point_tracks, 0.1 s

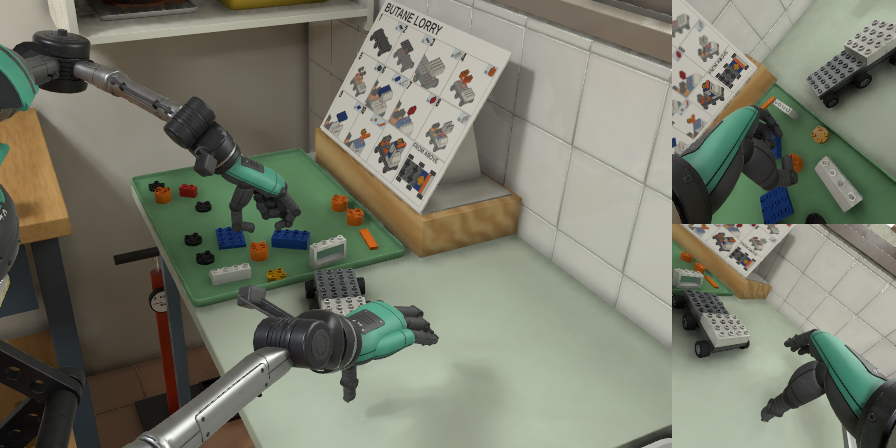R 57 173 932, 20 64 74, 68 -63 36, 96, tips 15 -12 123, 21 106 124, 4 106 125, -13 107 122, -28 104 102. L -118 13 1211, 0 87 50, -98 8 -15, 18, tips 17 -23 107, 17 -70 108, 6 -43 74, -10 -40 66, -21 -39 60. Base. Camera 674, 1 -87 -49
0: (362.8, 306.1, 0.844)
1: (348.6, 391.3, 0.911)
2: (408.6, 327.6, 0.954)
3: (0.015, -0.012, 0.123)
4: (0.021, 0.106, 0.124)
5: (0.004, 0.106, 0.125)
6: (-0.013, 0.107, 0.122)
7: (-0.028, 0.104, 0.102)
10: (260.7, 165.4, 1.151)
11: (252.6, 232.0, 1.208)
12: (275.6, 230.0, 1.213)
13: (0.017, -0.023, 0.107)
14: (0.017, -0.070, 0.108)
15: (0.006, -0.043, 0.074)
16: (-0.010, -0.040, 0.066)
17: (-0.021, -0.039, 0.060)
base: (0.000, 0.000, 0.000)

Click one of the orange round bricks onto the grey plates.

0: (363.0, 306.2, 0.844)
1: (348.8, 391.5, 0.911)
2: (408.8, 327.8, 0.954)
10: (256.8, 171.2, 1.170)
11: (248.9, 236.3, 1.227)
12: (271.3, 234.5, 1.233)
13: (0.017, -0.024, 0.106)
14: (0.017, -0.070, 0.107)
15: (0.006, -0.043, 0.075)
16: (-0.010, -0.040, 0.067)
